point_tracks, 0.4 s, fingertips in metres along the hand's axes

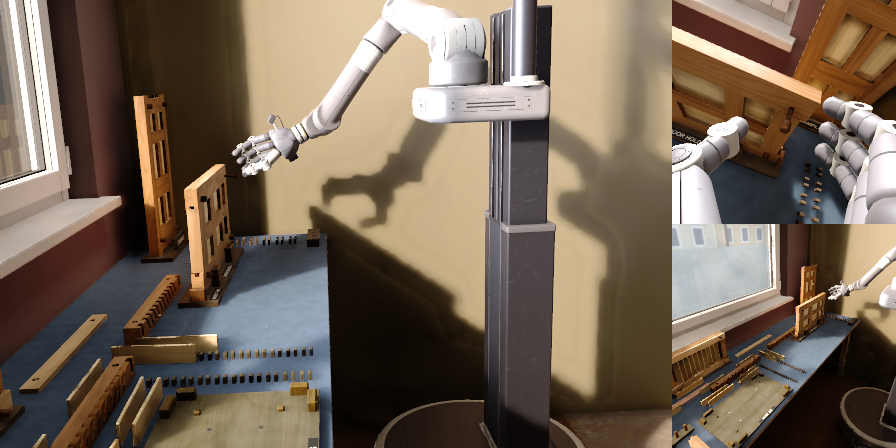R -275 -182 2048, -86 50 -2, -27 -43 86, 81, tips 0 -53 176, 30 51 178, 0 51 178, -30 51 178. Base. Camera 529, -4 -98 -21
0: (279.2, 144.3, 2.050)
1: (247.9, 169.7, 2.004)
2: (242.9, 158.2, 2.091)
3 thumb: (0.000, -0.053, 0.176)
4 index: (0.030, 0.051, 0.178)
5 middle: (0.000, 0.051, 0.178)
6 ring: (-0.030, 0.051, 0.178)
base: (0.000, 0.000, 0.000)

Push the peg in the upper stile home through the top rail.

0: (272.5, 132.3, 2.054)
1: (250.0, 165.0, 2.009)
2: (237.0, 151.8, 2.083)
